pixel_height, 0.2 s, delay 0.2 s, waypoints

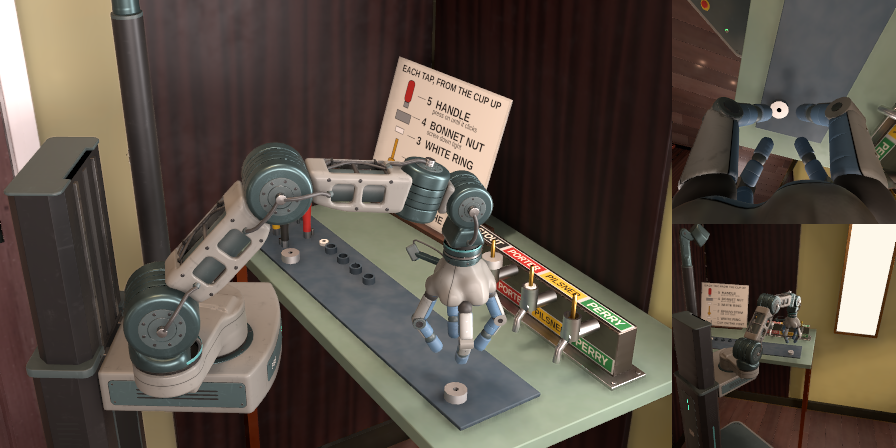R 181 899 1292, 0 100 1, 100 0 5, 50, tips 0 -34 157, 35 0 157, 0 35 158, -35 0 157. Base. Camera 1011, -1 46 89, 100 2 0

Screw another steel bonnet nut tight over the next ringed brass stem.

R454366070499474500500t500500500i501500500m500500500r500500500 B500500500
